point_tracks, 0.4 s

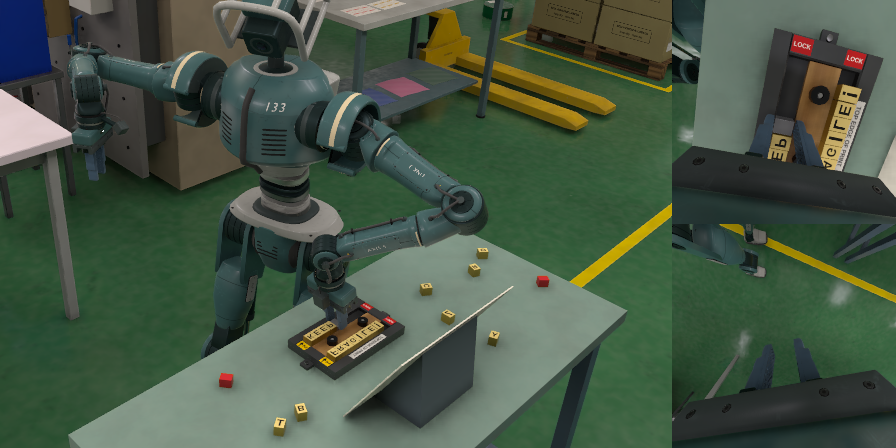R -565 -124 1877, -5 85 52, -19 50 -85, 28. L 1 217 1804, 10 75 65, 72 40 -57, 28. Base. Camera 1163, 6 -85 -52
0: (90.6, 124.0, 1.815)
1: (100.6, 166.2, 1.897)
2: (91.6, 175.2, 1.857)
10: (329.9, 281.3, 1.725)
11: (343.1, 323.6, 1.790)
12: (327.8, 313.7, 1.817)
base: (0.000, 0.000, 0.000)

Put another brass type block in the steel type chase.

0: (90.5, 124.1, 1.815)
1: (100.5, 166.2, 1.897)
2: (91.6, 175.3, 1.857)
10: (330.6, 270.3, 1.710)
11: (343.8, 313.2, 1.775)
12: (328.5, 303.4, 1.802)
